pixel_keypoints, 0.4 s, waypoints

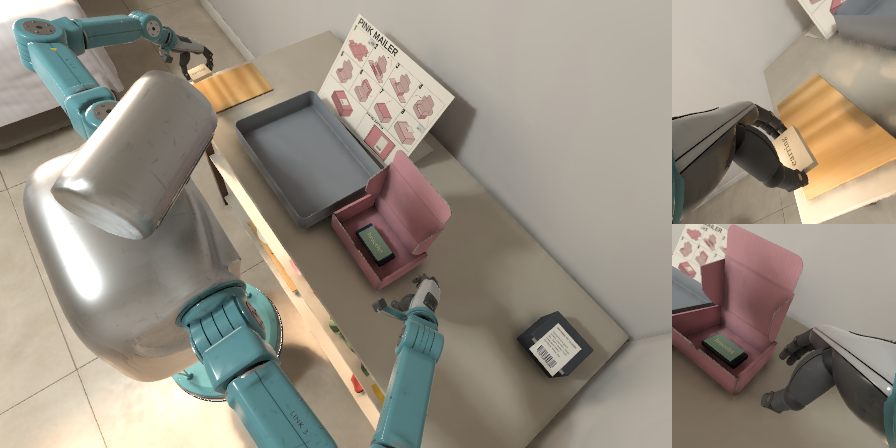R 166 162 848, -25 14 96, 75 -60 28, 60, tips 15 9 125, 21 84 126, 4 84 125. L -460 -512 1213, -8 45 89, -74 57 -36, 64, tips 15 -6 124, 21 -85 125, 4 -86 125. Base. Camera 1767, 9 -45 -89

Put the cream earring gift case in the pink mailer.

R595605500556619499582584501t500500500i500500500m500500500 L361223453361280459380266455t501484500i499511499m500506499
